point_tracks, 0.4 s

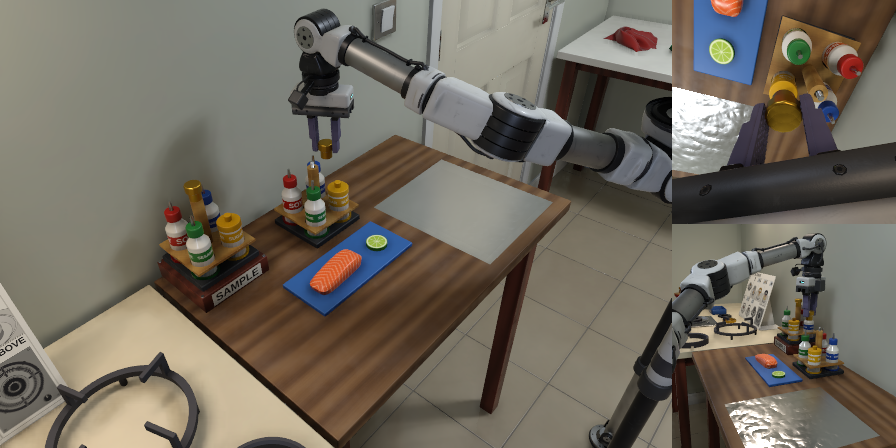R -20 -159 1044, 5 79 61, -97 -12 23, 30. Base. Camera 735, -5 -79 -62
0: (320.7, 87.1, 0.971)
1: (337.0, 144.9, 1.038)
2: (312.9, 142.9, 1.050)
base: (0.000, 0.000, 0.000)

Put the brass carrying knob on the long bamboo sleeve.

0: (304.7, 83.6, 1.008)
1: (319.8, 138.5, 1.079)
2: (299.8, 138.9, 1.082)
